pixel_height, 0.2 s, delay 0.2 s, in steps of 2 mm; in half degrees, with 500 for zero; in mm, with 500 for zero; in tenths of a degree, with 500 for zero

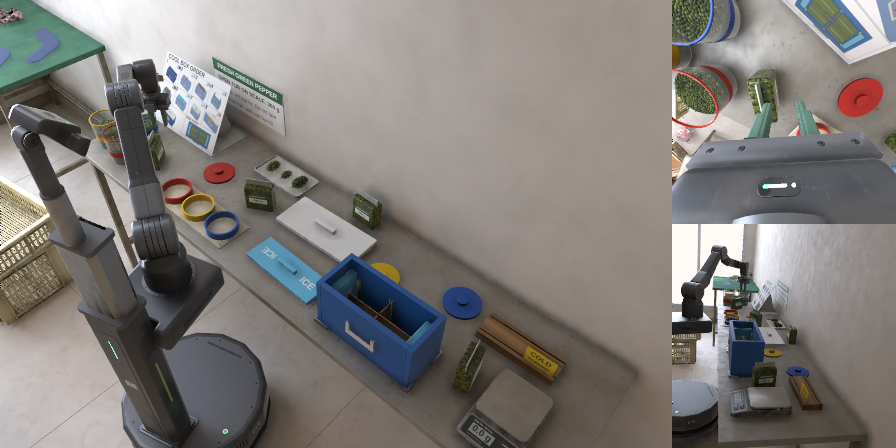R -688 1277 1822, 0 100 0, 100 0 -5, 35. Base. Camera 2261, 0 71 70, 100 0 0

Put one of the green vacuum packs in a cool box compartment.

R146126489500497500500 B500500500
